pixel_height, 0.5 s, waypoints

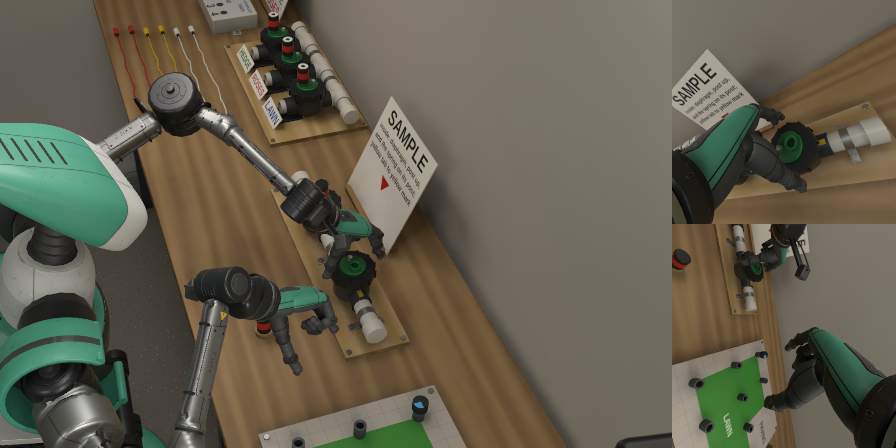R -1 1071 853, 42 87 -28, 56 0 83, 56, tips 15 -2 124, 15 95 125, 6 43 74, -10 40 66, -21 39 59. L 68 1219 1176, 0 100 0, -85 0 -53, 96, tips 16 12 123, 24 -106 124, 6 -106 126, -10 -40 66, -21 -39 60. Base. Camera 1317, 2 69 72, 100 -3 0

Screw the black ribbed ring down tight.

R314345247500500500501t500500500i500500500m500500499r500500500l500500499 L352261100501394500499t500500500i500500500m500500500r500500500l500500500 B500500500
